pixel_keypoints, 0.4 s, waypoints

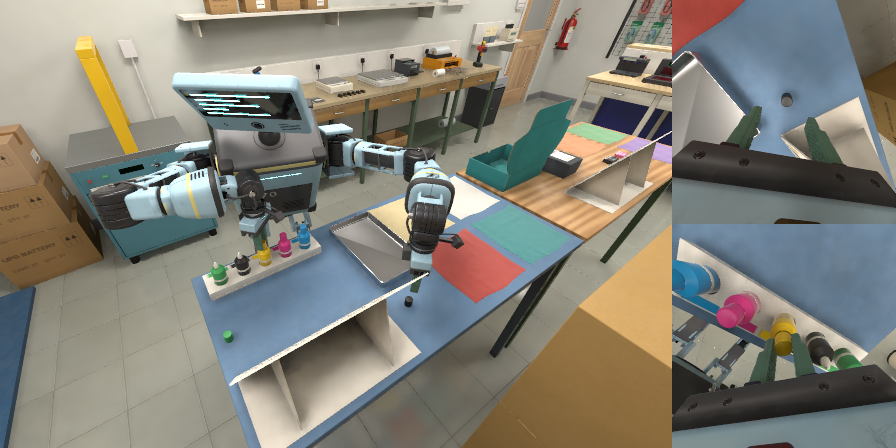R -230 60 927, 0 78 63, -23 62 -75, 22. L 216 149 820, 1 78 63, -21 61 -76, 60. Base. Camera 740, -1 -78 -63

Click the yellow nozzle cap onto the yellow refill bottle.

R419485505427527496424533514 L584531500 B500501500
